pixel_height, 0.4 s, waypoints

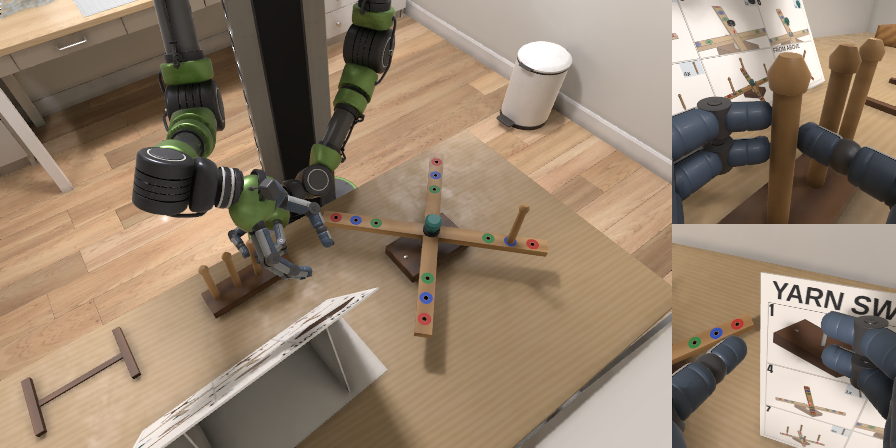R -57 572 379, 69 57 -44, -54 0 -84, 47, tips 0 -33 146, 12 31 146, -12 32 147. L -201 778 507, -24 4 -97, -97 0 24, 12, tips 0 15 129, 12 -14 131, -12 -14 131. Base. Camera 874, -3 80 60, 100 4 0

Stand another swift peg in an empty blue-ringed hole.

R311253302500500500501t500500500i500500500m500500500 L251258097500500500488t500492495i500507497m500506497 B500500500
